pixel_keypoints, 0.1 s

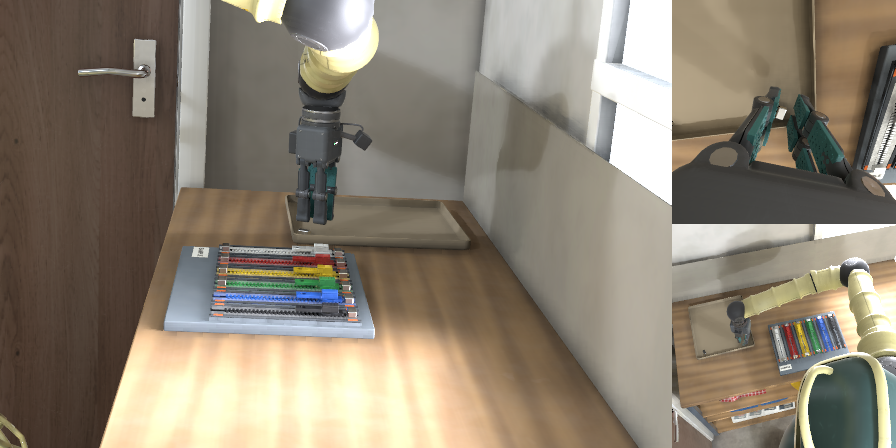R -34 -23 1881, -6 96 26, -34 22 -91, 21. Base. Camera 509, 6 -96 -26

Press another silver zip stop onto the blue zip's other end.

R483373500 B500500500
